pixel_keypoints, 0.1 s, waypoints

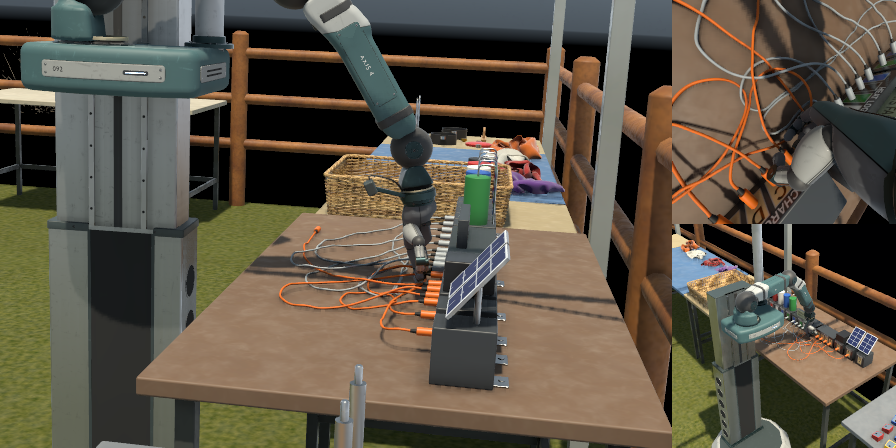R 156 98 1761, 12 90 -42, 8 41 91, 13, tips 17 28 107, 17 67 108, 7 44 72. Base. Camera 498, 4 -98 -21

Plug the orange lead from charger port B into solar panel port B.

R567465501573550503575558500t500501499i500499500m500500502 B500500500
